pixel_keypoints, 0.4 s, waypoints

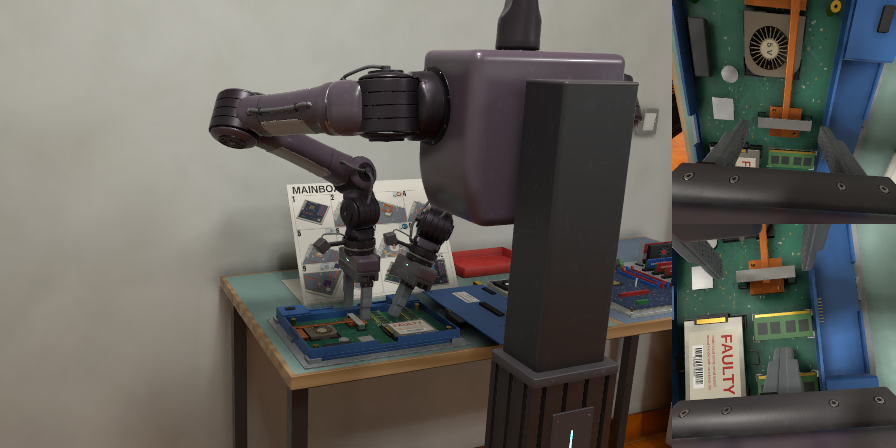R 130 193 1498, -42 91 6, -36 -23 90, 0. L 44 176 1443, -3 97 24, -36 -23 90, 80. Base. Camera 570, 2 -97 -24

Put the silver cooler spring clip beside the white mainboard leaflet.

R580559501559634502555630502 L520557504510625504528650504 B500500500
